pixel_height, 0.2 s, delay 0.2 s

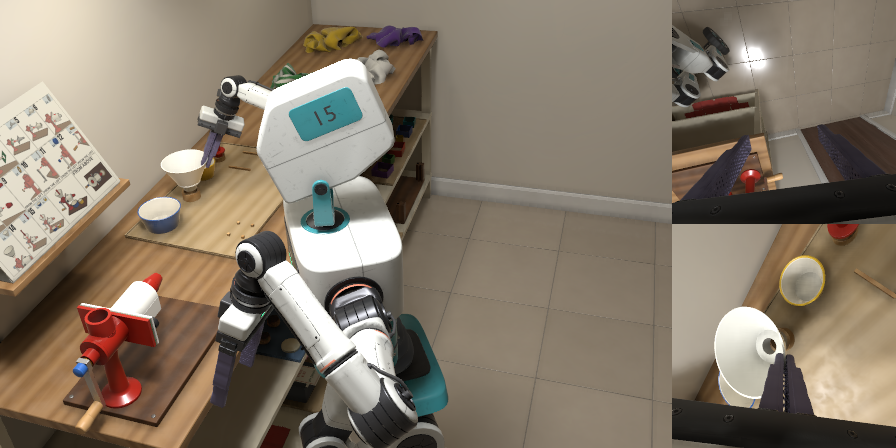R -471 1135 2027, -45 89 -7, 88 46 13, 3. L -239 944 934, -30 95 -5, -31 -15 -94, 102. Base. Camera 1264, -4 56 82, 100 7 0

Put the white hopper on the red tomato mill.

R204156185500493499497 L233377319 B500500500
